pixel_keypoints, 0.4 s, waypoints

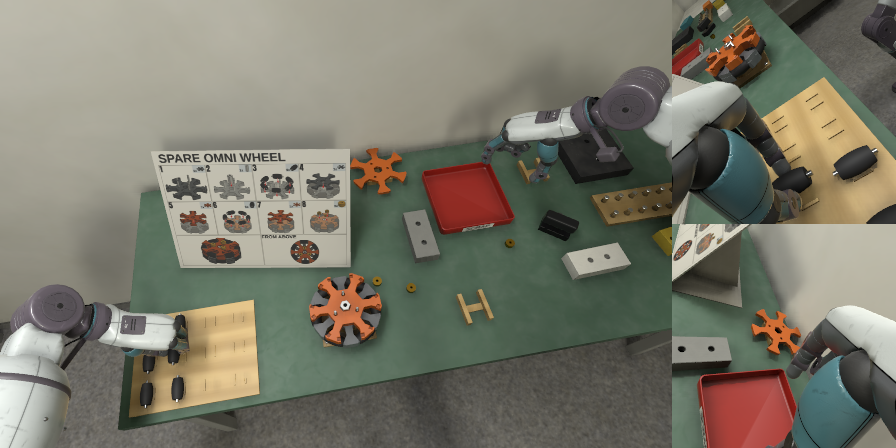R 378 -124 868, 2 50 86, -87 -41 26, 56, tips 22 6 153, 21 110 154, 9 54 92. L -343 262 843, 4 51 86, -99 15 -4, 6, tips 22 -39 153, 24 -77 155, 9 -54 84. Base. Camera 1687, -3 -51 -86

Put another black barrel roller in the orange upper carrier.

R695354500690422501658404499t500500500i500501500m500500500 L316625412344655424353653420t501489497i502511497m500499495 B500500500
